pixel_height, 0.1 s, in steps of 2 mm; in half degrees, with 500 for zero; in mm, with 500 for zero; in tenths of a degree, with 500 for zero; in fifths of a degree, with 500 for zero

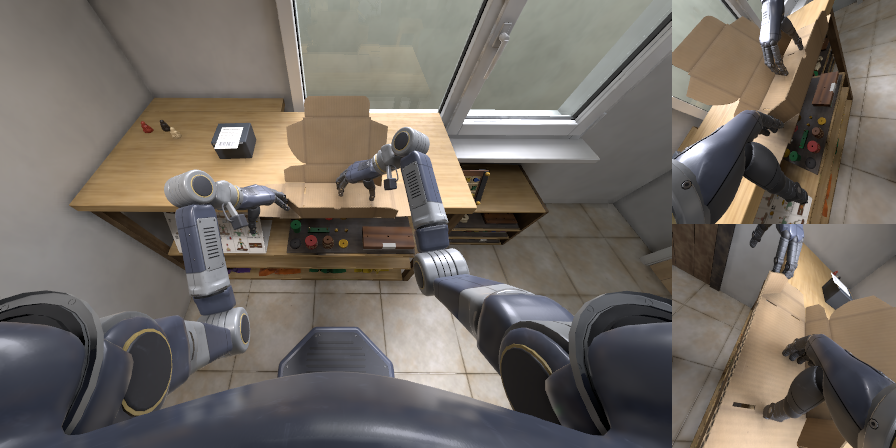R 65 560 460, 1 100 2, -97 0 24, 83, tips 15 -2 124, 21 96 126, 4 96 125, -12 97 121, -28 96 107. L -192 542 358, 0 100 0, -70 0 -71, 96, tips 16 12 123, 21 -105 124, 4 -106 125, -13 -107 121, -28 -104 102. Base. Head 0 58. Camera 1377, 0 85 53, 100 0 0

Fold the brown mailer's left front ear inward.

R355197403497499496502t500500500m502503502l500501499 L278212415500500500499t500500501i500500500m500500500r500499500l500500500 B500500500 E499500
